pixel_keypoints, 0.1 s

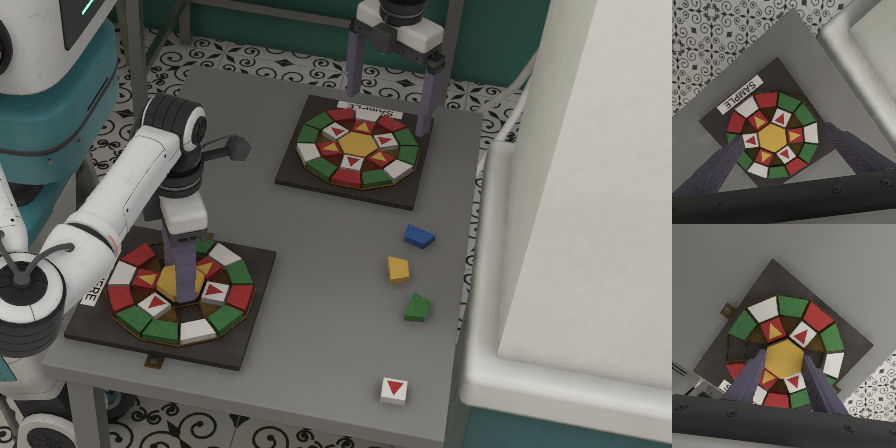R -210 69 1386, -8 73 68, 34 66 -67, 56. L 81 -183 1607, -8 73 68, 76 49 -44, 128. Base. Camera 1896, 8 -73 -68

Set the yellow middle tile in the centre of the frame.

R342486505339558502350609507 L559227500
